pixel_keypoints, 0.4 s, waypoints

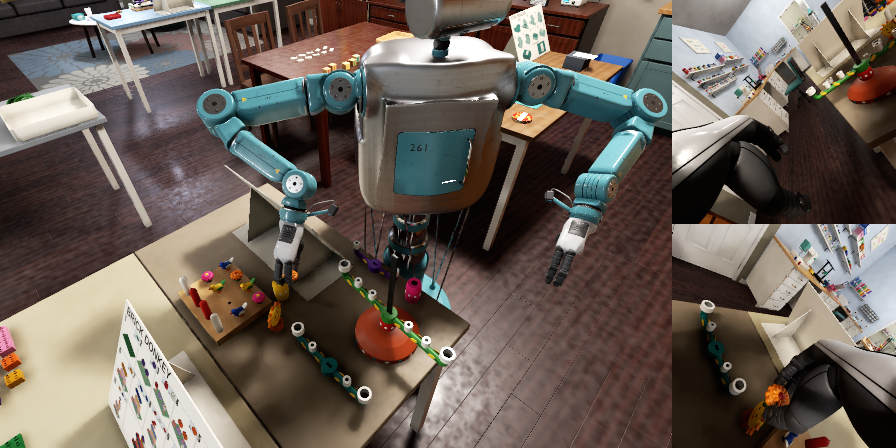R -111 125 904, -4 77 64, -32 60 -73, 26, tips 15 24 124, 22 65 126, 4 66 125. L 527 117 892, -10 87 49, 53 -37 77, 59, tips 15 -10 124, 21 -83 125, 4 -84 125. Base. Camera 1628, -3 -74 -67

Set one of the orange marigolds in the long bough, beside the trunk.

R475518488476566482479580493t501508498i499493498m500498499 L735507500716560497713581503t500501500i500499500m500500500 B500500500
